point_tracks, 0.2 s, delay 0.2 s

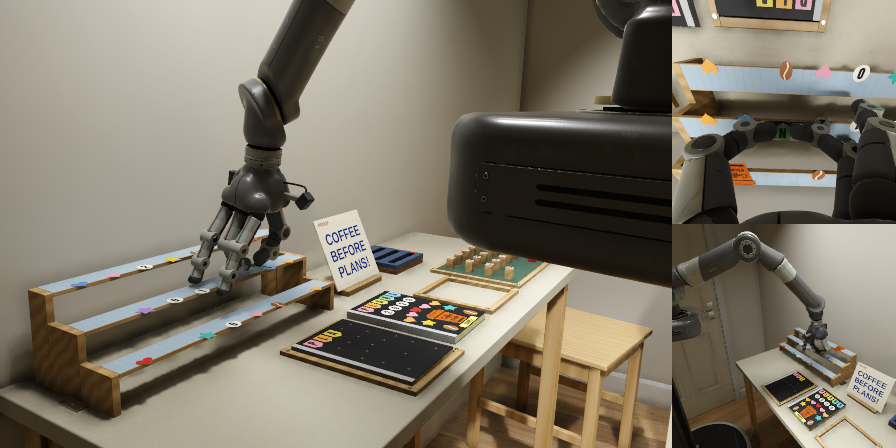R -144 70 1043, -14 95 28, -56 16 -82, 14, tips 0 -21 158, 30 96 176, 0 17 160, -30 98 175. Base. Camera 399, 2 -98 -21
0: (257.8, 196.5, 1.009)
1: (257.1, 262.4, 1.057)
2: (243.6, 266.7, 1.029)
3: (0.000, -0.021, 0.158)
4: (0.030, 0.096, 0.176)
5: (0.000, 0.017, 0.160)
6: (-0.030, 0.098, 0.175)
base: (0.000, 0.000, 0.000)

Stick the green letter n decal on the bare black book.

0: (264.7, 192.6, 1.005)
1: (261.2, 259.9, 1.046)
2: (253.4, 262.4, 1.030)
3: (0.000, -0.018, 0.156)
5: (0.000, 0.012, 0.158)
6: (-0.030, 0.096, 0.175)
